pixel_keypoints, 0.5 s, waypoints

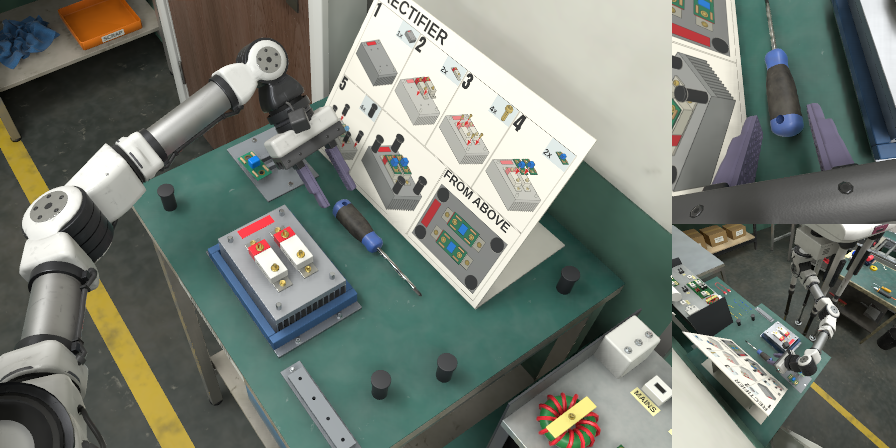R -1 -51 1101, 49 83 26, -80 55 -26, 41. Base. Camera 906, 0 -60 -80

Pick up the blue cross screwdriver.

R467371509520454509490485509 B500500500
